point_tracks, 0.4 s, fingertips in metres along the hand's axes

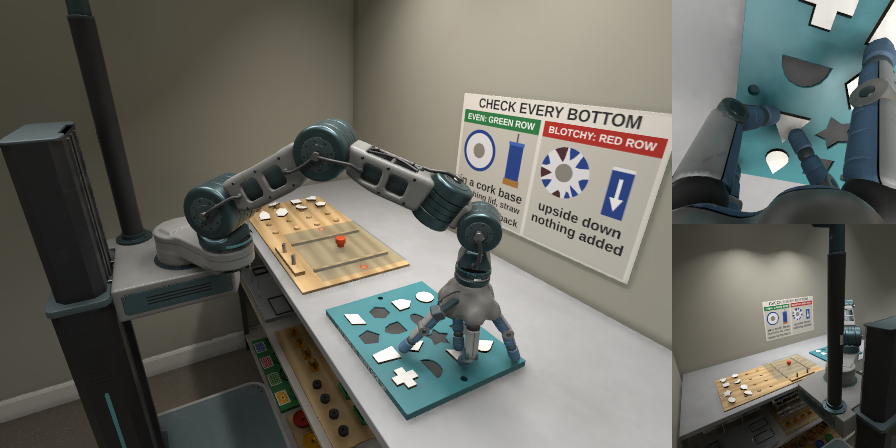R 241 244 746, 1 92 39, 8 -39 92, 20, tips 0 -19 158, 109 0 151, 0 20 158, -98 0 156. Base. Camera 558, -1 -92 -40
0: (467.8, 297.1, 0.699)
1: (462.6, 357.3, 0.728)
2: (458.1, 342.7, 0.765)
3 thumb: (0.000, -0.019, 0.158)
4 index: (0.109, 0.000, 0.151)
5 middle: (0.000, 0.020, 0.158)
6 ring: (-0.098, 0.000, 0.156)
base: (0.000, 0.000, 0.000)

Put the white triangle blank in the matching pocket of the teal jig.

0: (467.8, 298.1, 0.700)
1: (462.7, 358.6, 0.727)
2: (457.9, 343.2, 0.767)
3 thumb: (0.000, -0.022, 0.157)
4 index: (0.118, 0.000, 0.143)
5 middle: (0.000, 0.023, 0.157)
6 ring: (-0.118, 0.000, 0.143)
